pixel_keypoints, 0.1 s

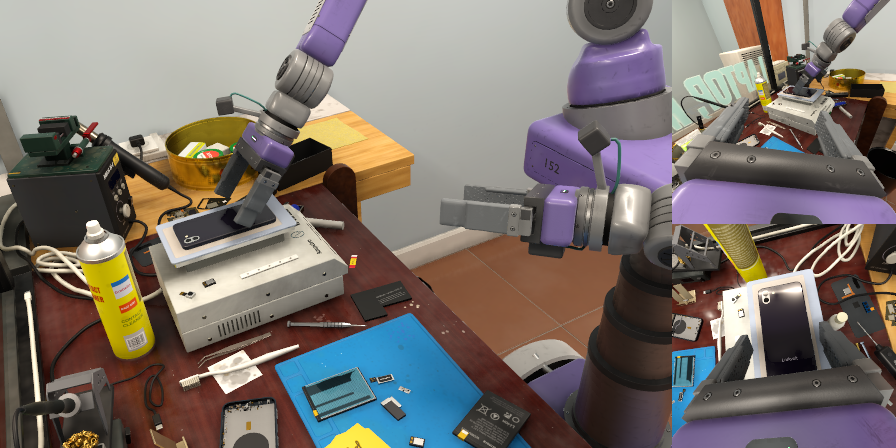R -162 -34 955, -51 84 21, -45 -46 77, 94. L 148 -23 692, -90 -12 42, 44 -20 88, 94. Camera 640, -7 -83 -55

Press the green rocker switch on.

R439360497415480498392435498 L735486500
